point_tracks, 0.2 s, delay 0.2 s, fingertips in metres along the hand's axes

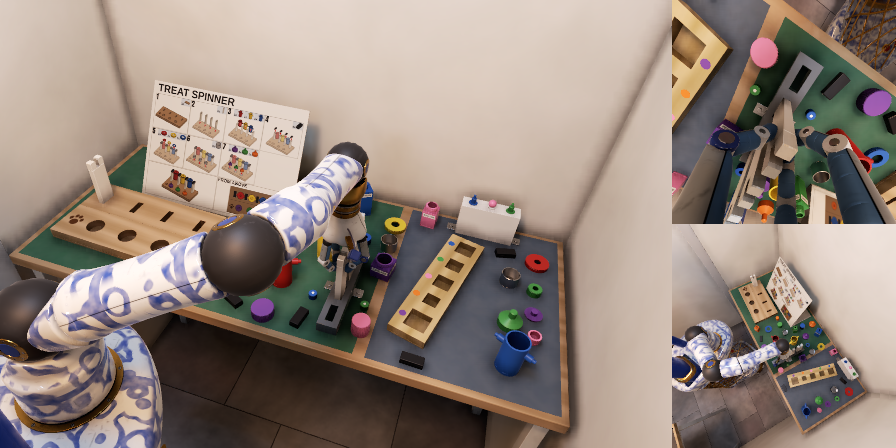R 8 84 1017, -4 75 66, -95 -24 20, 8, tips 0 -16 146, 6 8 143, -6 8 142. Base. Camera 838, 5 -75 -66
0: (342.2, 219.8, 0.937)
1: (345.5, 265.3, 1.014)
2: (332.7, 262.0, 1.019)
3 thumb: (0.000, -0.016, 0.146)
4 index: (0.006, 0.008, 0.143)
5 middle: (-0.006, 0.008, 0.142)
base: (0.000, 0.000, 0.000)

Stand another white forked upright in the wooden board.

0: (342.6, 216.3, 0.931)
1: (346.4, 262.5, 1.008)
2: (332.3, 258.8, 1.014)
3 thumb: (0.000, 0.009, 0.130)
4 index: (-0.010, -0.012, 0.127)
5 middle: (0.010, -0.012, 0.128)
